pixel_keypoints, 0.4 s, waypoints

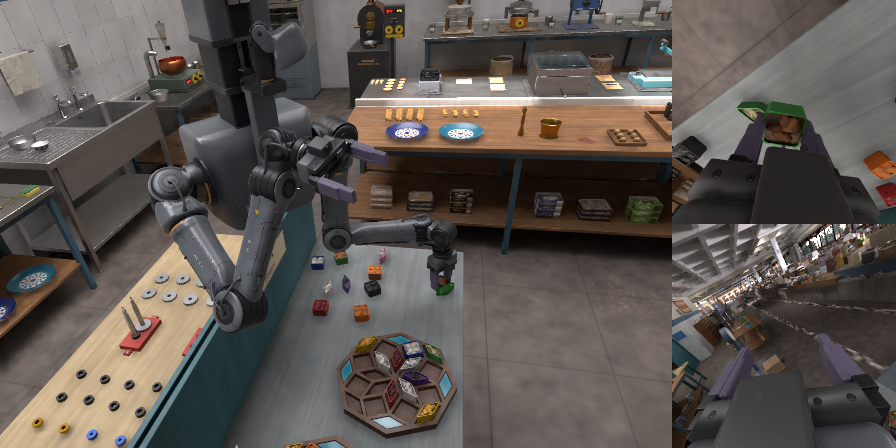R 53 -86 790, 80 34 -50, -58 68 -46, 94. L 368 203 1546, 9 83 55, -83 37 -42, 50. Base. Camera 1143, -8 -83 -55

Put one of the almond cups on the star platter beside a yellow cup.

R477401500 L602587417593634424608624418 B500500500
